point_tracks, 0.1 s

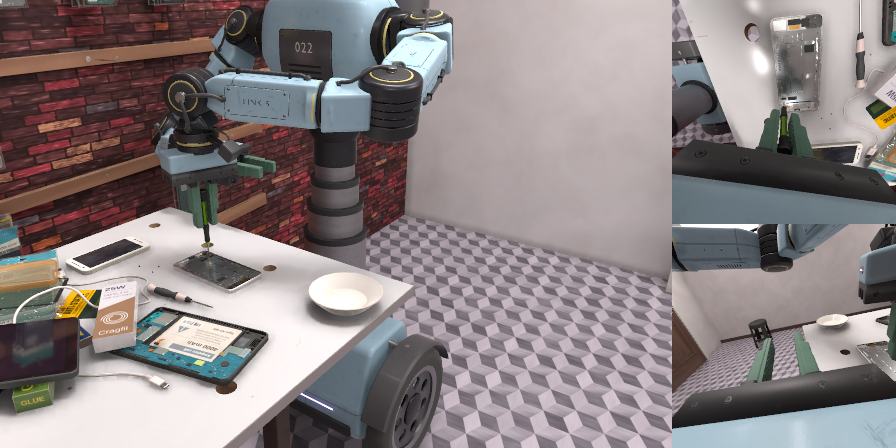R -136 -102 1022, 84 21 -50, -54 34 -77, 28. L -219 -9 918, 0 92 40, -82 23 -52, 14. Camera 427, 0 -92 -39
0: (214.8, 158.5, 1.082)
1: (270.2, 164.7, 1.041)
2: (253.6, 171.6, 1.004)
10: (197.0, 147.7, 0.871)
11: (194.4, 219.7, 0.909)
12: (213.8, 215.2, 0.927)

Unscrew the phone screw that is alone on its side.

0: (214.7, 158.5, 1.082)
1: (270.1, 164.6, 1.040)
2: (253.5, 171.4, 1.003)
10: (197.1, 148.9, 0.871)
11: (200.5, 220.4, 0.912)
12: (208.9, 216.4, 0.927)
